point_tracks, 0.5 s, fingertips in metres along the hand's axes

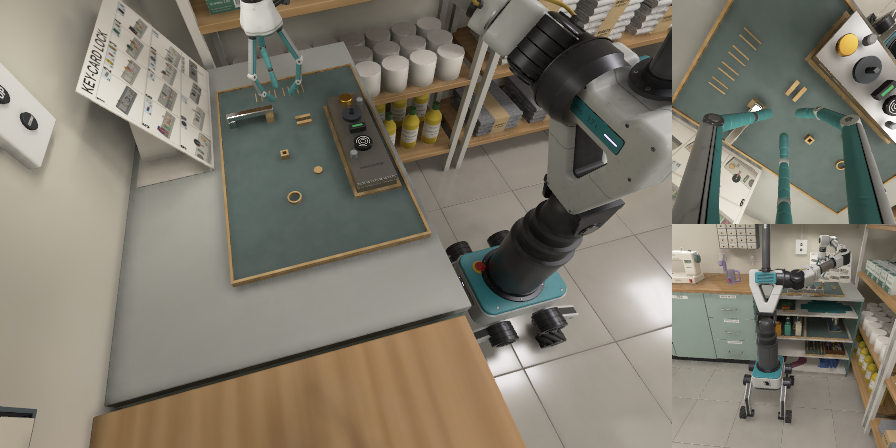R -135 -318 792, 9 54 84, 43 74 -52, 40, tips 0 -26 200, 23 13 200, -23 13 199. Base. Camera 1466, -7 -53 -84
0: (265.1, 39.2, 0.691)
1: (274.2, 83.0, 0.808)
2: (282.7, 96.4, 0.776)
3 thumb: (0.000, -0.026, 0.200)
4 index: (0.023, 0.013, 0.200)
5 middle: (-0.023, 0.013, 0.199)
base: (0.000, 0.000, 0.000)

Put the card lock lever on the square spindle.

0: (226.3, 55.9, 0.735)
1: (241.7, 94.0, 0.852)
2: (244.2, 108.8, 0.820)
3 thumb: (0.000, -0.026, 0.199)
4 index: (0.022, 0.013, 0.199)
5 middle: (-0.022, 0.013, 0.199)
